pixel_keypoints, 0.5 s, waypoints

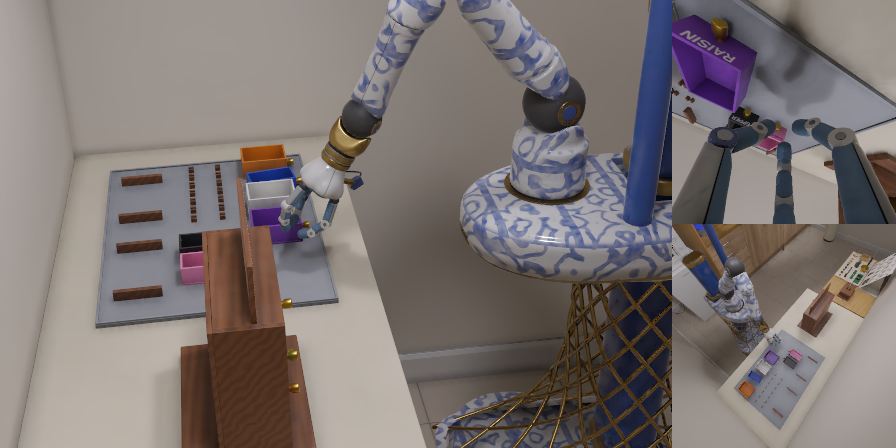R -78 3 1955, -50 79 36, 14 49 -86, 23, tips 0 -20 147, 17 9 147, -17 10 147. Base. Camera 1871, -3 -86 -50

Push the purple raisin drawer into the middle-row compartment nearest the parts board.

R487410533454473532456489532t500500500i499500500m500500500 B500500500
